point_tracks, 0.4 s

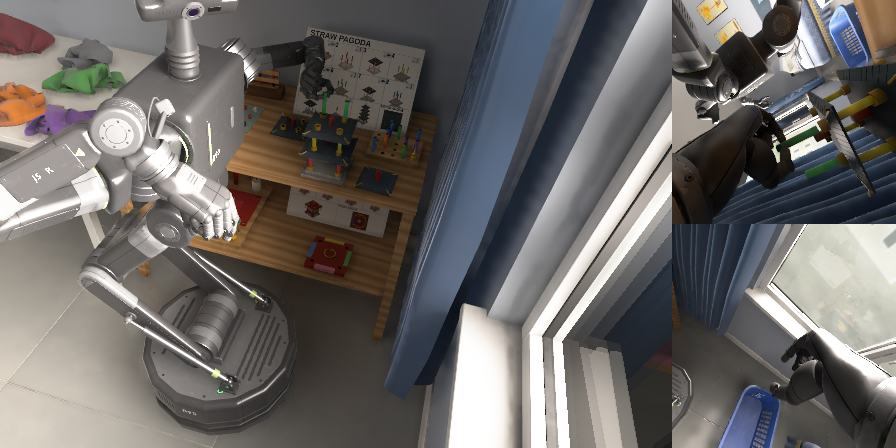R -207 13 816, -8 71 70, 98 16 -6, 23, tips 15 20 125, 15 73 125, 7 44 74, -10 40 66, -22 39 59. L -28 -375 1458, 63 66 -40, 75 -40 53, 1, tips 18 -34 106, 19 -56 107, 7 -44 64, -10 -43 57, -22 -41 52. Base. Camera 1757, 8 -71 -70
0: (201.8, 173.8, 0.732)
1: (197.3, 228.5, 0.817)
2: (222.7, 232.8, 0.815)
3: (0.015, 0.020, 0.125)
4: (0.015, 0.073, 0.125)
5: (0.007, 0.044, 0.074)
6: (-0.010, 0.040, 0.066)
7: (-0.022, 0.039, 0.059)
10: (301.0, 74.0, 1.506)
11: (328.3, 95.1, 1.464)
12: (322.9, 97.0, 1.453)
13: (0.018, -0.034, 0.106)
14: (0.019, -0.056, 0.107)
15: (0.007, -0.044, 0.064)
16: (-0.010, -0.043, 0.057)
17: (-0.022, -0.041, 0.052)
base: (0.000, 0.000, 0.000)

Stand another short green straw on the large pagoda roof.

0: (201.6, 173.9, 0.732)
1: (197.2, 228.5, 0.817)
2: (222.6, 232.9, 0.815)
4: (0.015, 0.074, 0.125)
7: (-0.021, 0.039, 0.059)
10: (301.1, 74.9, 1.507)
11: (328.2, 96.1, 1.465)
12: (323.1, 97.9, 1.455)
13: (0.018, -0.037, 0.104)
14: (0.020, -0.053, 0.106)
15: (0.007, -0.045, 0.064)
16: (-0.010, -0.042, 0.057)
17: (-0.021, -0.041, 0.052)
